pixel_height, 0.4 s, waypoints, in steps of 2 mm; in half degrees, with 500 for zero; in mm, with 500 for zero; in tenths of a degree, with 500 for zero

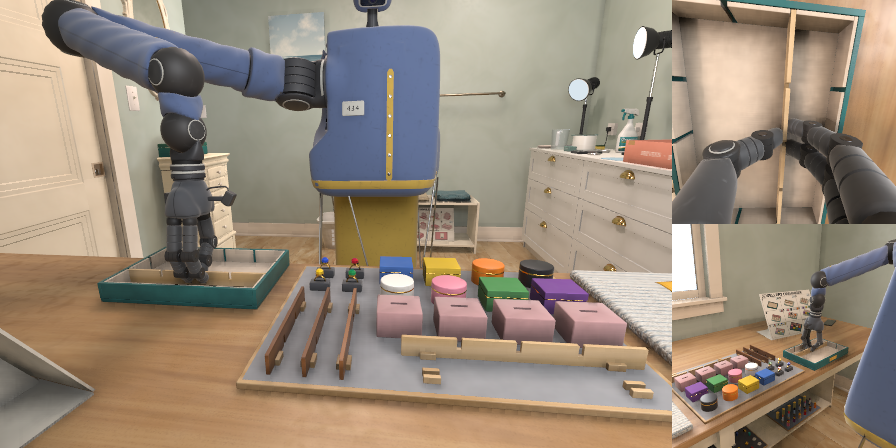R -274 262 658, 0 100 -6, -14 -6 -99, 0, tips 0 -11 176, 15 10 178, -15 10 177. Base. Camera 1059, -1 26 97, 100 2 0

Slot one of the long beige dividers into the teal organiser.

R197271398500500500504t500497500i500503500m500503500 B500500500
